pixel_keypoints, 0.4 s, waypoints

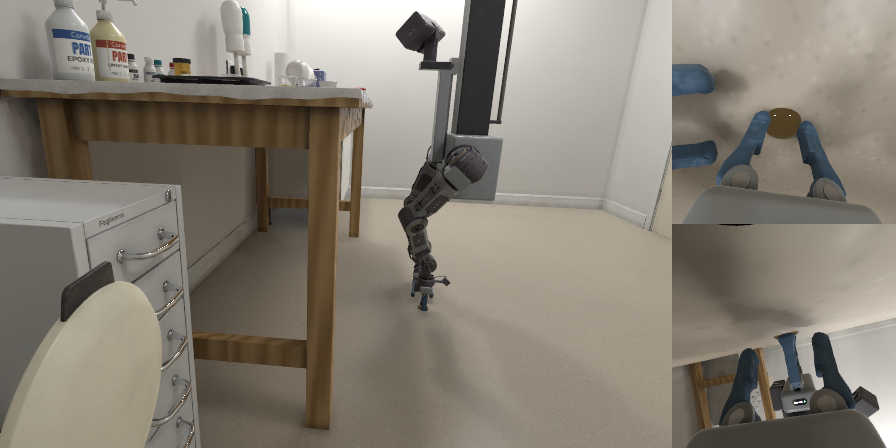R 360 293 1693, -10 75 -65, 99 6 -9, 60. L 353 324 1625, -3 96 28, -10 27 -96, 31. Base. Camera 765, 3 -96 -28

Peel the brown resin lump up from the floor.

R584567500 L589580500587623504585616497 B500500500
